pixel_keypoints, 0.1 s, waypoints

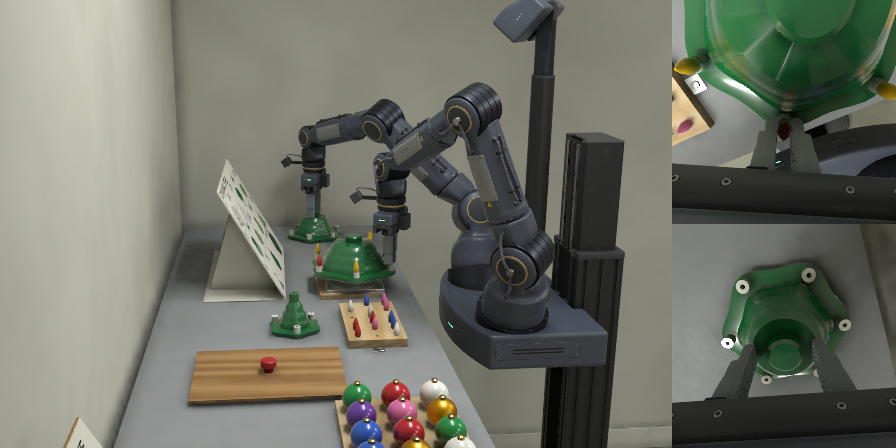R -65 -38 2473, 0 97 25, 26 -24 94, 54. L 129 82 1983, 0 97 26, 42 -23 88, 12. Base. Camera 1524, 0 -97 -26

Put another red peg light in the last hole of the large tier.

R477421500476482507479477493 L554477500556546503549553498
